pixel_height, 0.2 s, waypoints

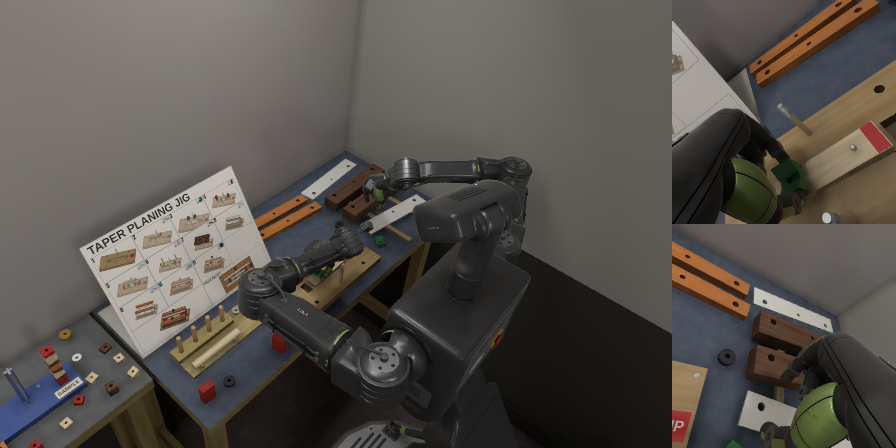R 188 1067 1228, 0 100 0, -49 0 87, 27, tips 15 17 124, 15 76 125, 6 44 74, -10 41 66, -21 39 59. L 36 1139 1021, 2 100 3, 76 1 -65, 17, tips 15 -25 125, 16 -69 125, 6 -45 63, -10 -42 56, -22 -41 51. Base. Camera 1204, 5 68 73, 100 -7 0

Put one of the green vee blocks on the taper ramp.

R371204137500500500499t500500500i500500500m500500500l500500499 L319268061499500500485t501487497i502513497m500500500r500500500l500500500
